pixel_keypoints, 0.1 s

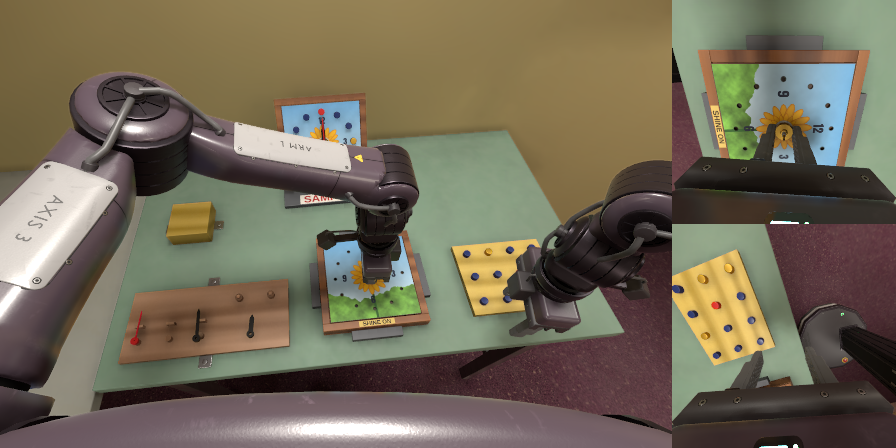R 303 146 554, 0 55 83, -13 82 -55, 60. L 70 98 670, 1 55 83, -2 -83 55, 23. Base. Head 0 56. Camera 659, 0 -56 -83

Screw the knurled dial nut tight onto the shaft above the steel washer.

R716584500 L538526501534564491532577511 B500500500
